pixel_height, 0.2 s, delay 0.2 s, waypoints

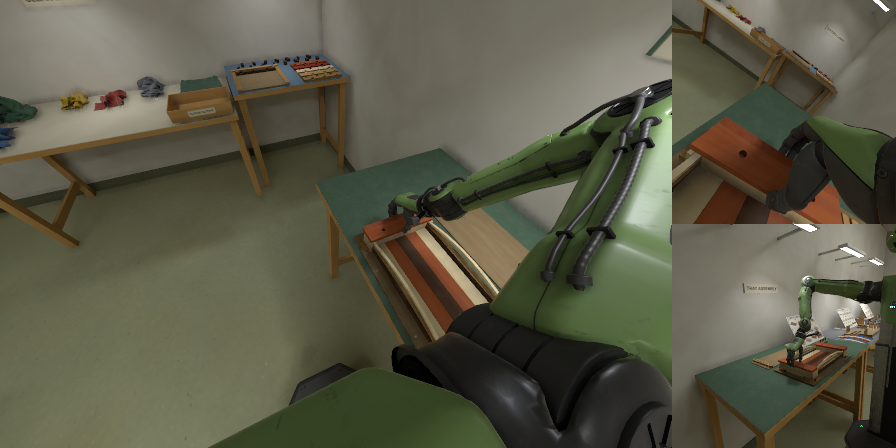R 203 561 458, -1 100 4, -37 -4 93, 53, tips 15 11 125, 24 79 125, 7 79 125, -10 38 58. Base. Head -23 52. Camera 637, 0 78 62, 100 0 0

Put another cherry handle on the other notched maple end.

R398219081500499500485t501516499i500492499m500493499r500500500 B499500501 E501501
